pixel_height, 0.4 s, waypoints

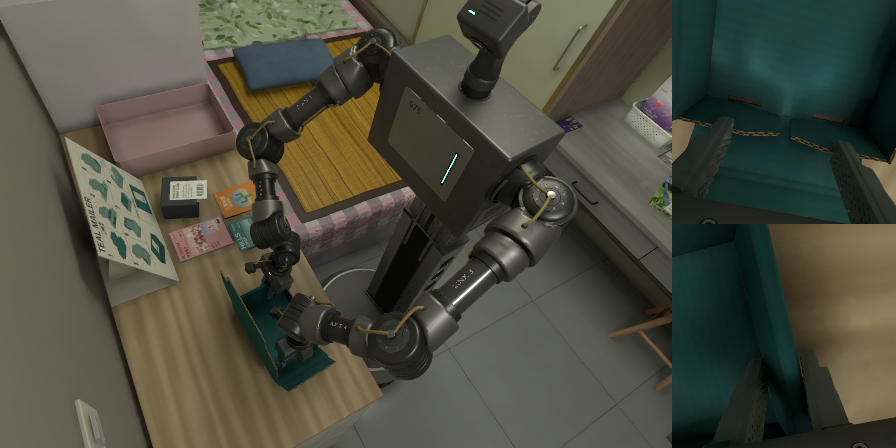R -40 1194 568, -23 96 -15, -55 -1 83, 26. L 55 1160 372, 0 100 -1, 83 1 55, 74. Base. Camera 1227, 11 82 57, 99 -14 0

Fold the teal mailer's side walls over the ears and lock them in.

R264288036499500499474 L295354053501500499502 B500500500
